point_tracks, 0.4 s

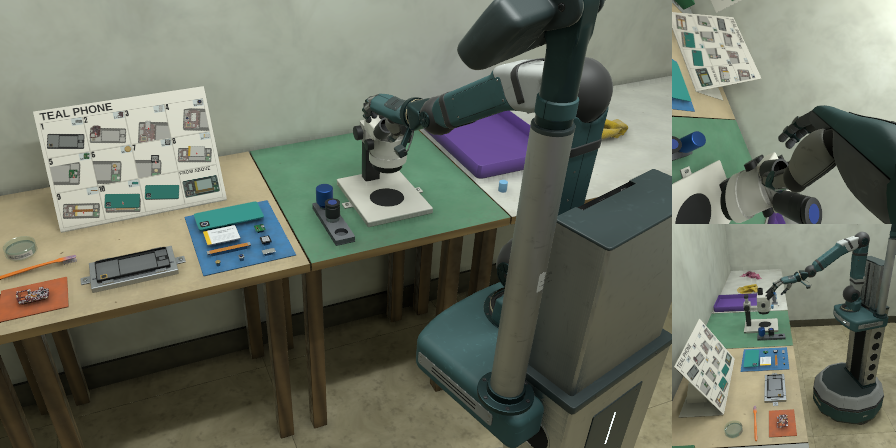R 101 -218 1522, -6 31 95, -66 -72 19, 51, tips 15 13 124, 21 80 126, 4 80 126. Base. Camera 947, -2 -83 -56
0: (387.1, 100.3, 1.408)
1: (390.6, 137.1, 1.515)
2: (369.2, 115.2, 1.529)
3: (0.015, 0.013, 0.124)
4: (0.021, 0.080, 0.126)
5: (0.004, 0.080, 0.126)
base: (0.000, 0.000, 0.000)

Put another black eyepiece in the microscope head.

0: (353.1, 125.5, 1.471)
1: (365.5, 165.8, 1.562)
2: (341.0, 150.9, 1.585)
3: (0.015, 0.014, 0.124)
5: (0.004, 0.079, 0.126)
